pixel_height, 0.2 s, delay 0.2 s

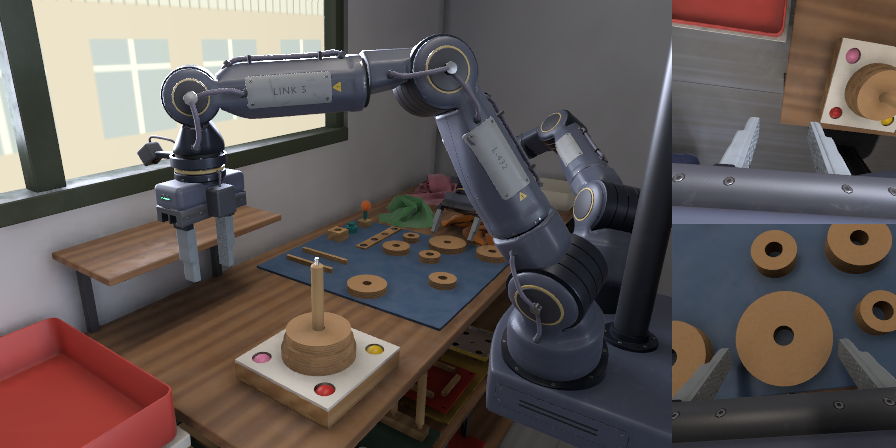R 350 545 1443, -36 82 -44, -77 0 63, 110. L -172 281 632, 1 100 0, 56 0 83, 50. Base. Camera 591, 0 34 94, 100 0 0

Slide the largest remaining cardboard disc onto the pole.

R451239025 L209263309 B500500500
